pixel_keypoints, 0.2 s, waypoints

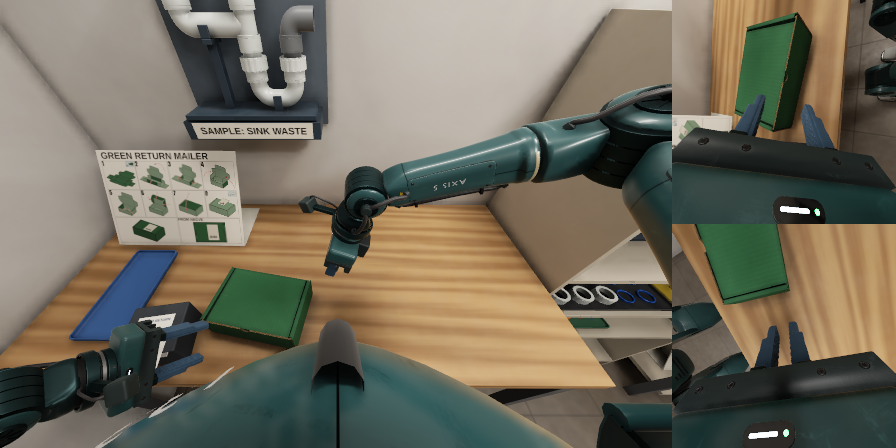R -8 90 482, -25 66 71, 19 -69 70, 15. L -262 224 422, 50 11 86, -14 99 -5, 51. Base. Head 0 45. Camera 583, 0 -71 -71

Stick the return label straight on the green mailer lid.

R515510463500570482501558461 L236767419338721450339669429 B500500500
